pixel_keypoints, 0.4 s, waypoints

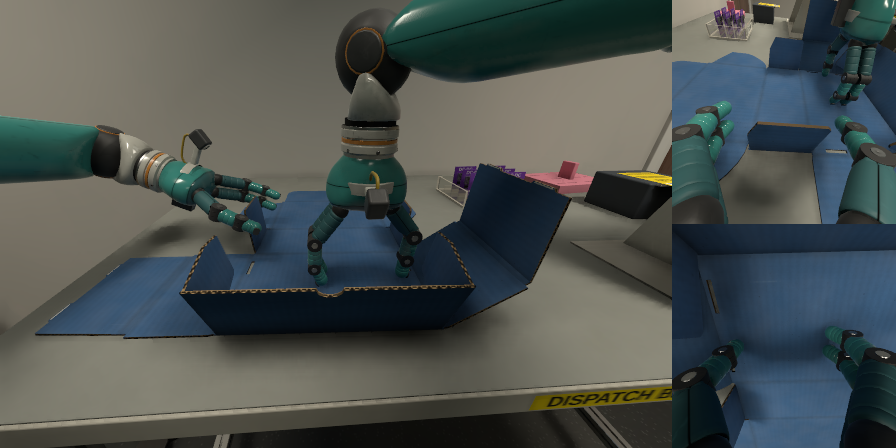R 34 58 341, -1 91 42, -100 2 -6, 90, tips 0 -54 146, 12 53 146, -12 52 146. L -120 -21 422, 92 36 17, 3 37 -93, 115, tips 0 67 146, 12 -65 147, -12 -65 147. Base. Head 0 25. Camera 1065, 0 -91 -42

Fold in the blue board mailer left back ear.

R530452524560578516490582521t500510500i500494501m500498501 L355445515417512510436468517t500499500i500500500m500500500 E500500
